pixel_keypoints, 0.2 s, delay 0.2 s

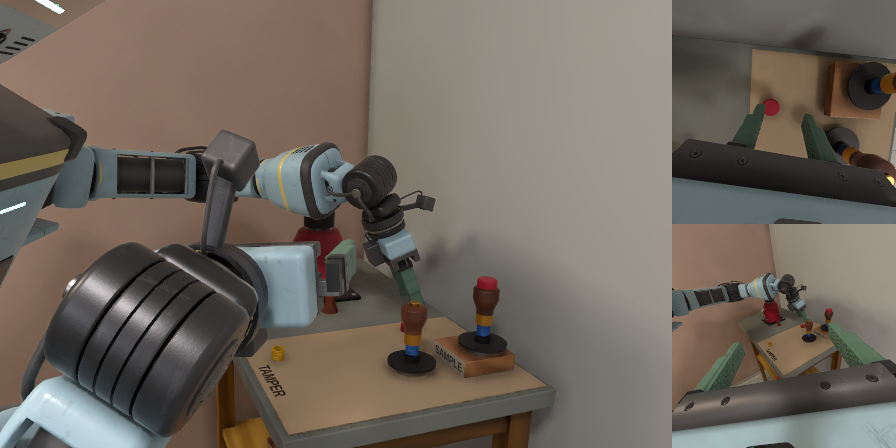R -51 26 492, 18 -13 98, 98 -4 -18, 110. L 126 118 1026, 35 89 30, 23 23 -95, 49. Base. Camera 416, 2 -97 -22

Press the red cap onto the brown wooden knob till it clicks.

R383600500 L544541530578638531564618529 B500500500
